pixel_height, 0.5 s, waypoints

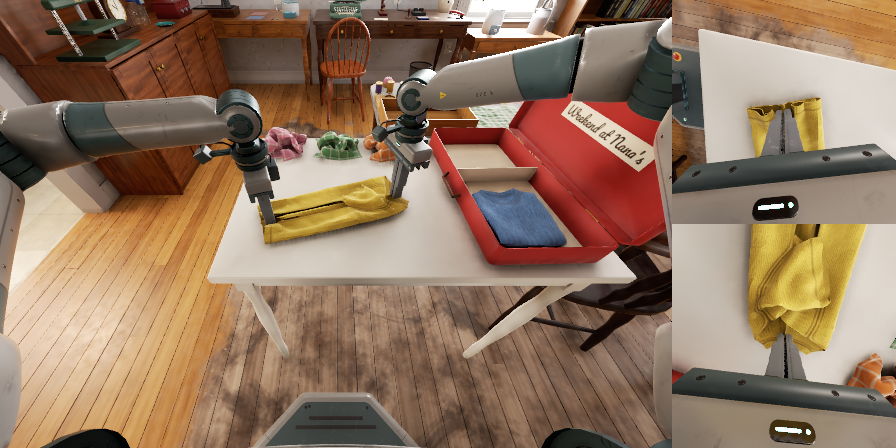R 165 458 525, 0 100 0, -32 0 95, 2. L -164 458 424, 1 100 0, -33 1 95, 3. Base. Head 0 48. Camera 476, 0 75 67, 100 0 0

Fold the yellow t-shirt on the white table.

R397194018500508500498 L268215018500508501497 B500500500
